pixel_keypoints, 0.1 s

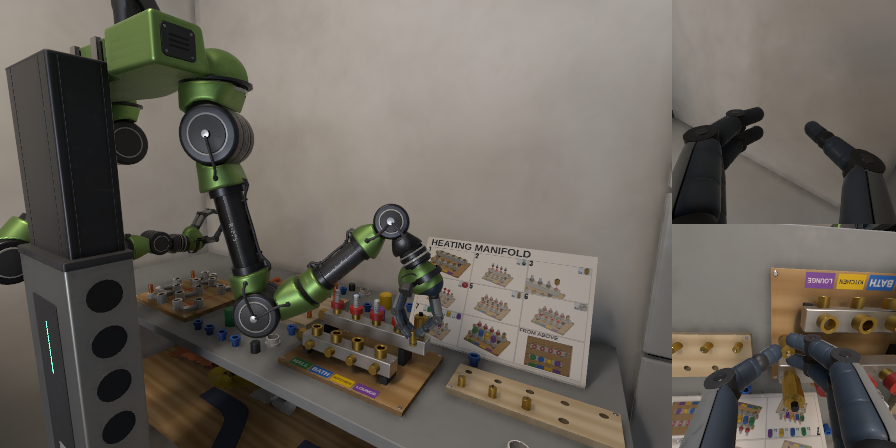R 167 224 740, -6 98 20, -88 -14 45, 3, tips 0 -10 143, 12 11 146, -12 9 145. L -427 -15 1261, 50 -58 64, 26 81 53, 44, tips 0 31 145, 12 -30 147, -12 -30 147. Base. Camera 481, 0 -99 -17

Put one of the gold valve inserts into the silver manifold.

R556573532553653533547649529t500516492i500482492m500488494 L356522500386505502376479498t500500500i500500500m500500500 B500500500
